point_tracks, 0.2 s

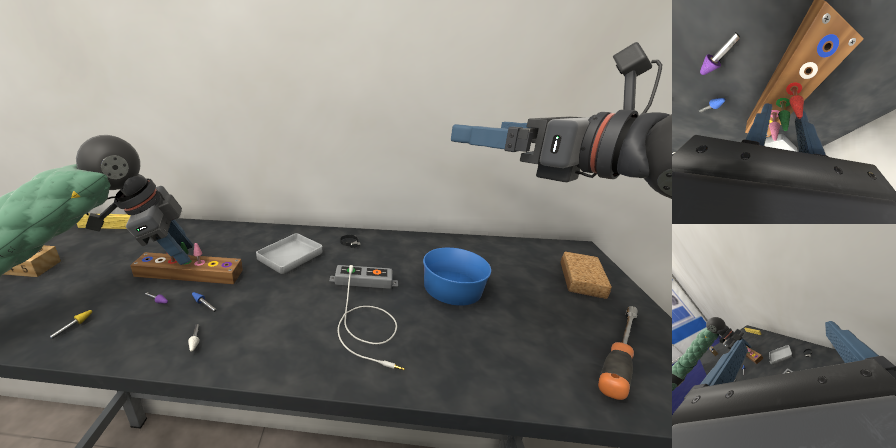R 202 -123 479, -63 -28 73, 78 -20 59, 110. L -300 52 711, 33 73 60, -19 -57 80, 34. Camera 1270, 0 -89 -45
0: (589.8, 141.4, 0.392)
1: (458.6, 133.0, 0.441)
2: (510.8, 128.7, 0.518)
10: (143.6, 203.2, 0.639)
11: (184.8, 241.2, 0.733)
12: (180.7, 258.6, 0.690)

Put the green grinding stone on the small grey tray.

0: (589.7, 141.5, 0.392)
1: (458.7, 133.0, 0.441)
2: (510.8, 128.7, 0.518)
10: (143.6, 202.9, 0.639)
11: (183.6, 246.2, 0.719)
12: (182.1, 252.7, 0.703)
